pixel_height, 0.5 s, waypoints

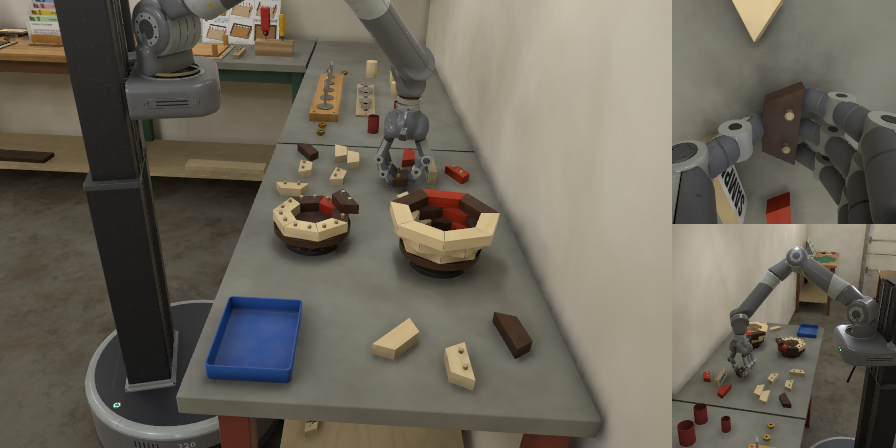R 189 573 1289, -1 100 0, -97 -1 26, 28, tips 0 -30 176, 30 23 178, 0 22 178, -30 22 178. Base. Camera 610, 1 49 87, 100 -3 0

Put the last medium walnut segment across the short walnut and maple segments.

R380163084500519500484t500528489i500486495m500484495r500484495 B500500500
